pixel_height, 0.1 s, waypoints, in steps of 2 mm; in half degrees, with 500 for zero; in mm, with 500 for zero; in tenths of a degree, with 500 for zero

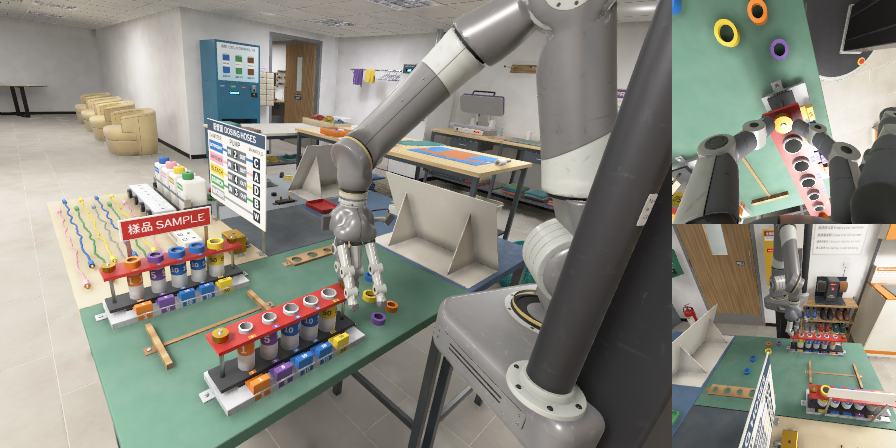R 54 404 691, 1 100 -4, 31 -4 -95, 22, tips 0 -24 176, 30 122 159, 0 21 178, -30 123 158. Base. Camera 1347, 3 37 93, 100 -8 0

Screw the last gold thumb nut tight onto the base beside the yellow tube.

R345277472500552500485t500511496i500487510m500486495r500487510 B499500500
